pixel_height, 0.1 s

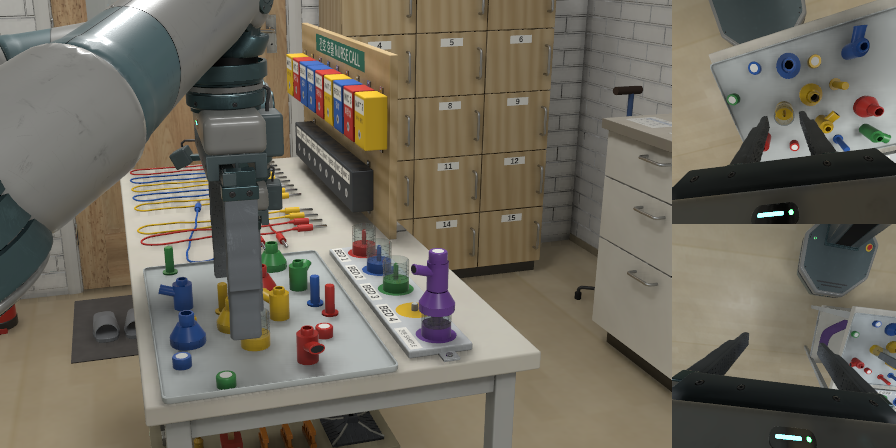R -92 289 693, 0 100 0, -23 0 97, 128. L -121 457 1088, 0 100 0, -14 0 99, 56. Base. Camera 540, 0 31 95, 100 1 0

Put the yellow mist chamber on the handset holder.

R235290251500500500500 L252303066 B500500500
